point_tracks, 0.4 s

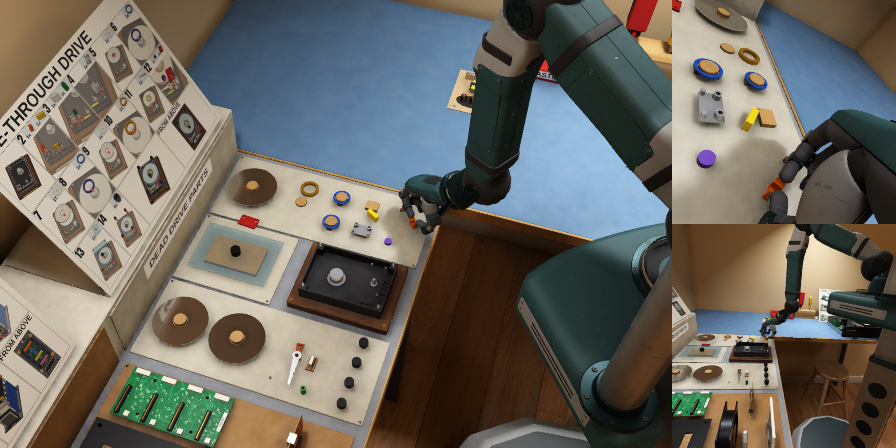R 147 -4 1451, -12 66 74, -49 -69 54, 4, tips 18 32 106, 19 59 108, 7 44 68. Base. Camera 1145, 0 -62 -79
0: (427.4, 175.4, 1.363)
1: (417.6, 225.5, 1.445)
2: (410.5, 216.6, 1.458)
3: (0.018, 0.032, 0.106)
4: (0.019, 0.059, 0.108)
5: (0.007, 0.044, 0.068)
base: (0.000, 0.000, 0.000)

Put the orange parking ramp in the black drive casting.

0: (418.8, 178.5, 1.357)
1: (417.8, 224.5, 1.446)
2: (409.7, 217.6, 1.457)
3: (0.018, 0.033, 0.105)
4: (0.019, 0.056, 0.107)
